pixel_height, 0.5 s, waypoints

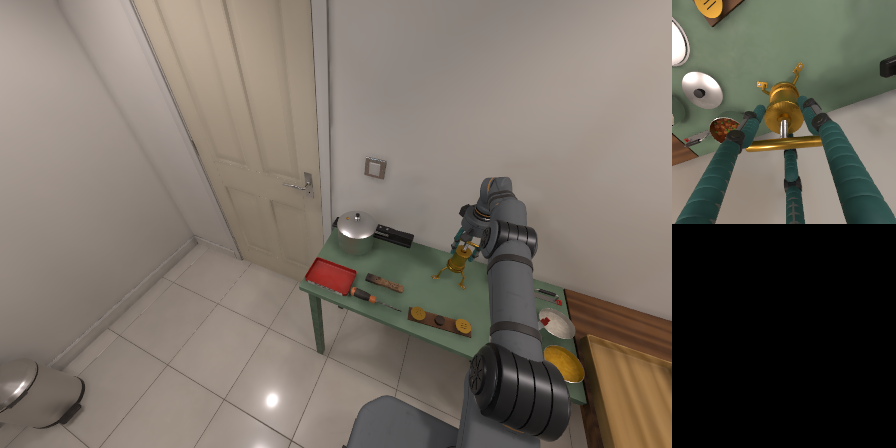R 480 751 599, 6 100 5, -100 5 8, 59. Base. Camera 919, 0 71 70, 100 0 0

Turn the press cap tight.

R462250168508618509489 B500500500
